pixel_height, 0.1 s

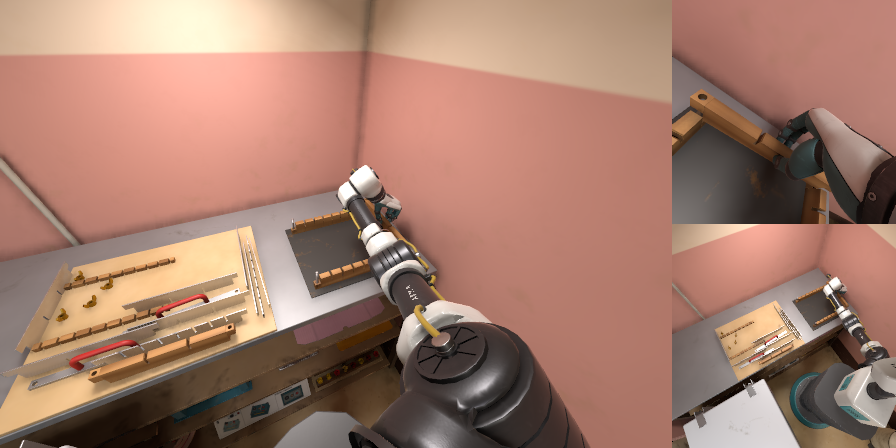R 189 549 692, 2 100 -1, 92 -1 39, 13, tips 15 32 124, 24 60 125, 6 60 125, -10 43 56, -22 42 51. Base. Head -45 38. Camera 630, 1 64 77, 100 -2 0

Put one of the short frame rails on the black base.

R384220079500500500487t502520493i497488495m500492497r500500500l500500500 B500500500
